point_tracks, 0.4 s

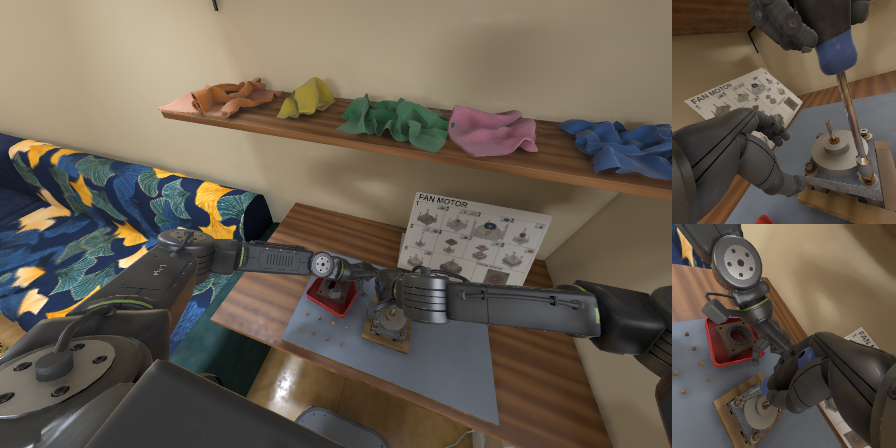R 112 175 536, -3 73 68, -9 -68 72, 21, tips 12 21 104, 20 54 106, 5 55 105, -9 36 47, -18 35 43. L 113 196 669, 42 76 50, -87 49 -1, 49, tips 13 -8 104, 20 -70 106, 5 -70 105, -8 -34 55, -18 -33 50. Base. Camera 753, 0 -70 -71
0: (392.2, 266.2, 0.454)
1: (384.0, 304.3, 0.521)
2: (379.8, 288.3, 0.551)
3: (0.012, 0.021, 0.104)
4: (0.020, 0.054, 0.106)
5: (0.005, 0.055, 0.105)
6: (-0.009, 0.036, 0.047)
7: (-0.018, 0.035, 0.043)
10: (358.1, 261.8, 0.609)
11: (362.9, 294.4, 0.668)
12: (382.9, 282.9, 0.669)
13: (0.013, -0.008, 0.104)
14: (0.020, -0.070, 0.106)
15: (0.005, -0.070, 0.105)
16: (-0.008, -0.034, 0.055)
17: (-0.018, -0.033, 0.050)
base: (0.000, 0.000, 0.000)

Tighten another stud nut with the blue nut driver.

0: (389.4, 266.4, 0.453)
1: (387.1, 300.1, 0.528)
2: (377.1, 294.6, 0.539)
3: (0.014, 0.031, 0.102)
4: (0.019, 0.047, 0.104)
5: (0.005, 0.051, 0.104)
6: (-0.008, 0.036, 0.047)
10: (358.1, 261.9, 0.608)
11: (362.8, 294.6, 0.668)
12: (383.0, 283.1, 0.669)
13: (0.013, -0.009, 0.105)
